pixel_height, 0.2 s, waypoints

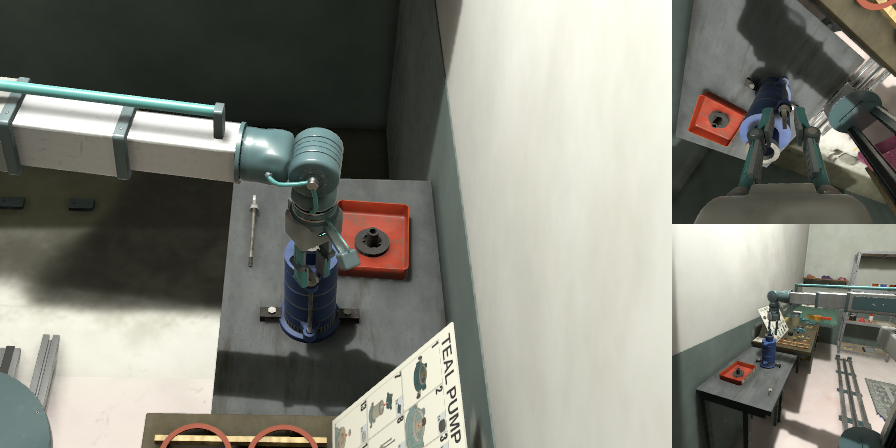R 8 1093 911, 0 100 1, -83 0 -56, 26. Base. Camera 1252, 3 73 68, 100 -4 0

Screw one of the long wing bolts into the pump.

R311269160500500500474
